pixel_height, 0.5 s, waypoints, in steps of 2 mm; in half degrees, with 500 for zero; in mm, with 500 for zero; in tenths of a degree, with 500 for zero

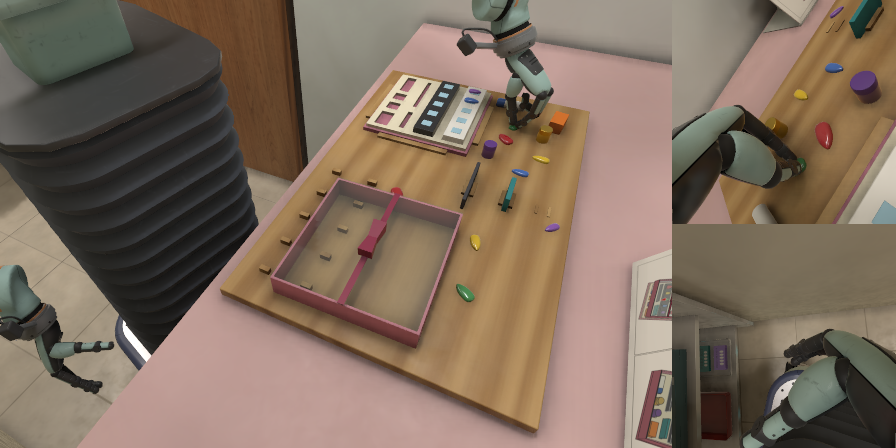R -427 704 312, 88 47 -3, -44 80 -41, 81, tips 13 -10 103, 18 89 104, 3 90 105. L 300 425 618, -4 100 3, -74 -5 67, 0, tips 13 -35 104, 14 -45 104, 6 -37 56. Base. Camera 1255, -2 74 67, 100 2 0

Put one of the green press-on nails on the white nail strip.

R100366276500500500500t500500500i500500500m500500500 L518112421501495500500t500500500i500500500m500500501 B500500500
